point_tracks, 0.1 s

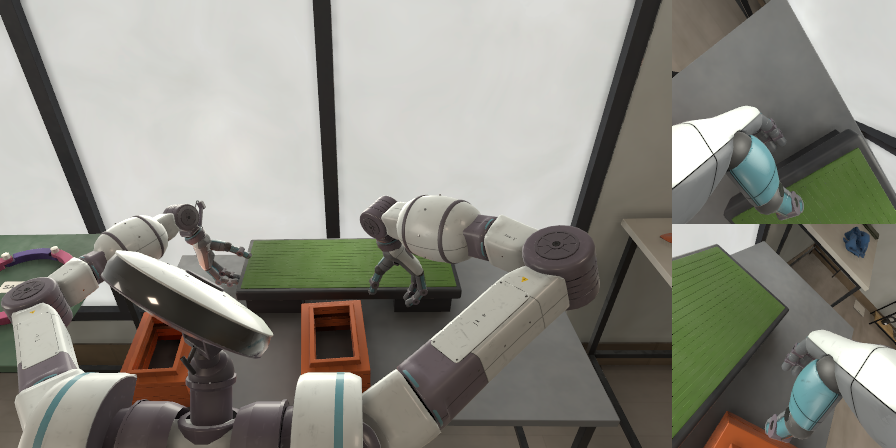R 151 188 1315, -31 84 45, 95 25 20, 82, tips 21 7 153, 30 109 155, 6 109 154. L -309 137 1554, 90 37 23, 44 -74 -52, 86, tips 22 -5 153, 30 -111 155, 6 -111 154. Base. Camera 1065, -4 -82 -57
0: (407.1, 256.3, 1.262)
1: (373.1, 287.8, 1.306)
2: (407.7, 296.0, 1.325)
3: (0.021, 0.007, 0.153)
4: (0.030, 0.109, 0.155)
5: (0.006, 0.109, 0.154)
10: (203.1, 252.2, 1.527)
11: (244.5, 254.0, 1.527)
12: (233.5, 276.6, 1.582)
13: (0.022, -0.005, 0.153)
14: (0.030, -0.111, 0.155)
15: (0.006, -0.111, 0.154)
base: (0.000, 0.000, 0.000)

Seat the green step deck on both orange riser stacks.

0: (427.1, 247.6, 1.290)
1: (388.1, 274.1, 1.330)
2: (420.9, 286.5, 1.357)
3: (0.022, 0.005, 0.153)
4: (0.030, 0.111, 0.155)
5: (0.006, 0.111, 0.154)
10: (203.2, 252.2, 1.527)
11: (244.6, 254.1, 1.527)
12: (233.6, 276.6, 1.582)
14: (0.030, -0.111, 0.154)
